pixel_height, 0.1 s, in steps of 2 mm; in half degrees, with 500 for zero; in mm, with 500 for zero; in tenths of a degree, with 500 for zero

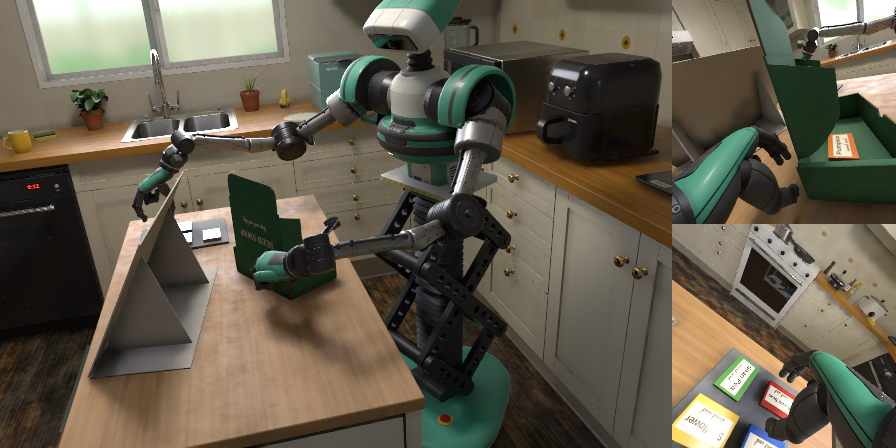R -557 578 1534, 0 100 -1, -97 0 -24, 59, tips 15 10 124, 24 84 125, 6 84 125, -10 40 66, -22 39 59. L -178 607 1120, -13 88 46, 88 31 -36, 34, tips 15 -22 124, 23 -71 125, 7 -71 125, -10 -40 66, -21 -39 60. Base. Camera 1516, -3 39 92, 100 8 0

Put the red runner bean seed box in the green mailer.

R151215465500500501499t500500500i500501500m500500500r500500500l500500500 L276283455500500500499t500500500i500500500m500500500r500500500l500500500 B500500500
